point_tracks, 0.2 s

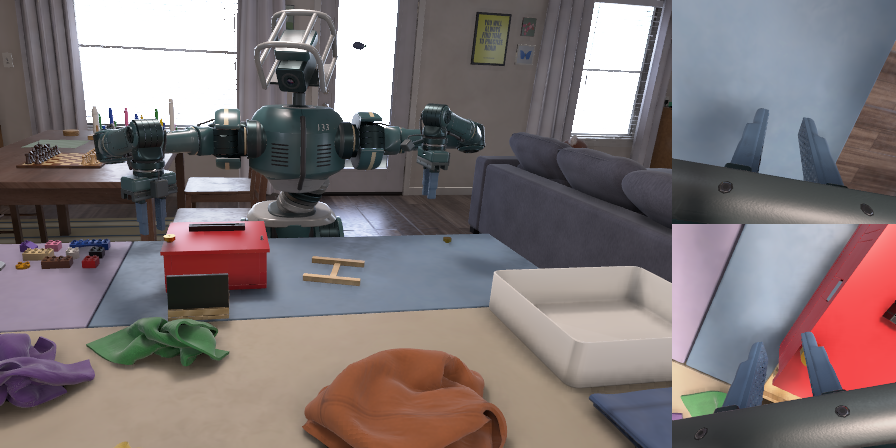R -413 7 1148, -4 95 31, 57 -23 79, 33. L 257 -87 1408, -4 96 29, -20 -29 94, 30. Base. Camera 507, 4 -95 -30
0: (147.7, 173.6, 1.111)
1: (141.3, 228.7, 1.127)
2: (161.5, 223.2, 1.169)
10: (432.2, 148.2, 1.374)
11: (424.7, 189.5, 1.432)
12: (431.4, 193.8, 1.385)
base: (0.000, 0.000, 0.000)

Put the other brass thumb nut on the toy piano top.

0: (148.1, 173.4, 1.111)
1: (141.6, 228.6, 1.127)
2: (161.8, 223.0, 1.169)
10: (432.5, 148.2, 1.374)
11: (425.0, 189.6, 1.432)
12: (431.7, 193.8, 1.385)
base: (0.000, -0.007, -0.002)
